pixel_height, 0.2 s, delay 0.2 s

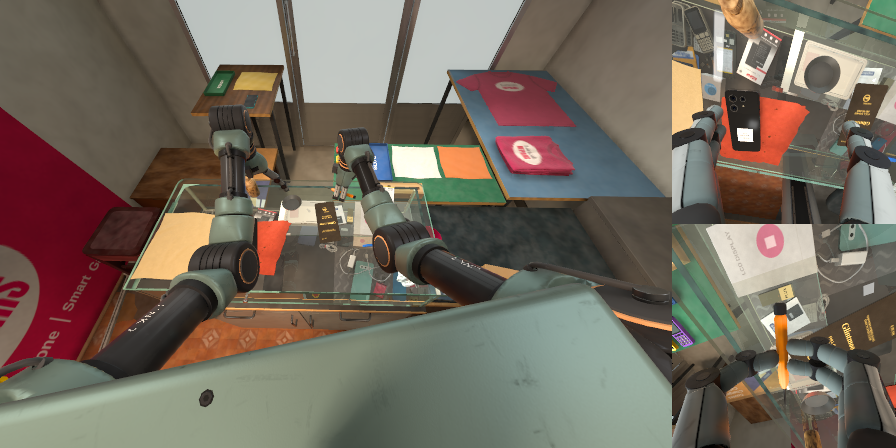R 20 636 514, -11 99 3, -32 -1 -95, 7, tips 0 -14 129, 12 10 130, -12 10 130. L -232 540 449, 0 100 0, 98 0 19, 126, tips 0 75 145, 12 -74 147, -12 -74 147. Base. Camera 1014, 0 85 52, 100 0 0

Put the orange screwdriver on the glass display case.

R341193379500500499493t500503498i500497499m500498499 L260190474500500500500 B493552521
